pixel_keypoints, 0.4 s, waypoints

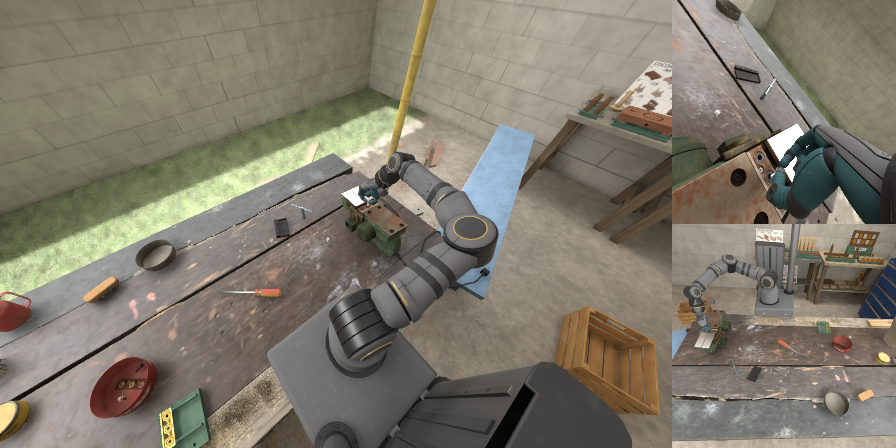R 119 -81 841, 8 71 70, -76 -41 50, 3, tips 14 27 90, 15 47 92, 5 37 57. Base. Head -38 52. Camera 1561, 0 -62 -78

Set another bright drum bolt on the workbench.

R530419477530462483528460477t500502499i500498499m500500500 B500500500 E500500
